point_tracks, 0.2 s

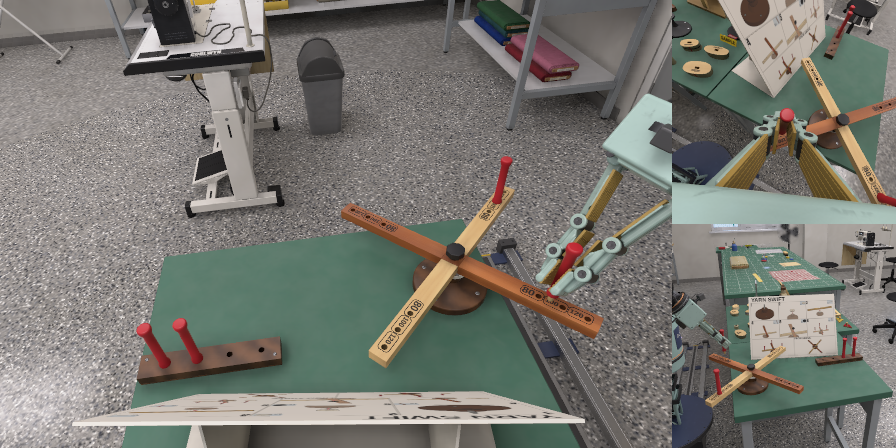R 308 71 595, -49 78 37, -45 -60 66, 12. Camera 623, -5 -73 -68
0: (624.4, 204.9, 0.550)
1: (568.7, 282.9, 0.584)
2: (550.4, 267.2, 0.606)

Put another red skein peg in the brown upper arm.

0: (637.7, 205.6, 0.555)
1: (583.6, 283.5, 0.589)
2: (566.9, 270.6, 0.608)
